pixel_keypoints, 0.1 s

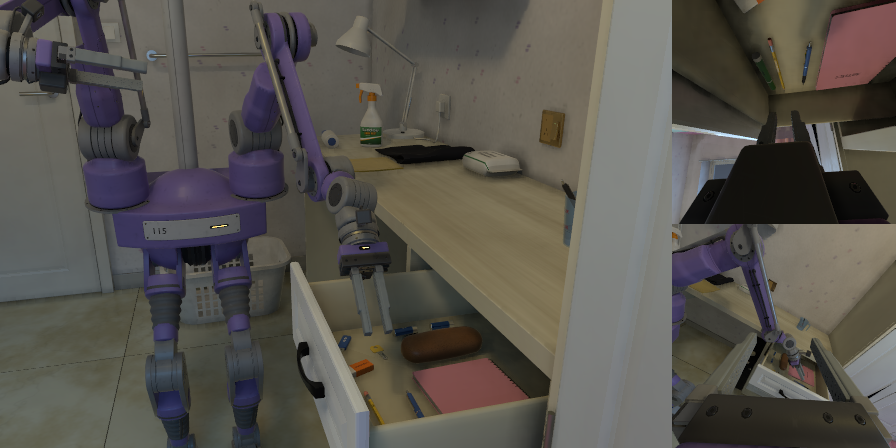R -317 -235 869, 91 6 40, 41 -8 -91, 80. L 64 158 846, 15 85 -50, 98 -7 18, 20. Camera 554, -1 -95 -32

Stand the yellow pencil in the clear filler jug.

R217259500 L521587507547689508522693508
